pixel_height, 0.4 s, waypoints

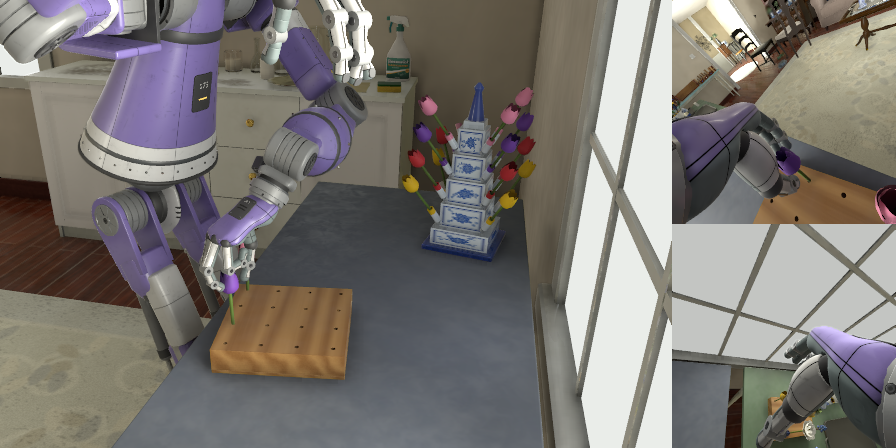R -20 96 594, 0 100 0, 73 0 -68, 96, tips 15 -12 123, 21 106 124, 4 106 125, -13 107 122. L -167 494 907, -5 100 -5, 74 7 67, 36, tips 15 -21 124, 24 -72 125, 7 -72 125, -10 -40 66. Base. Camera 622, 0 40 92, 100 -1 0

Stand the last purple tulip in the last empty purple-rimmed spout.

R312058526500499500500 L230276128500499500486t500491500i500505500m500508500r500500500 B500500500
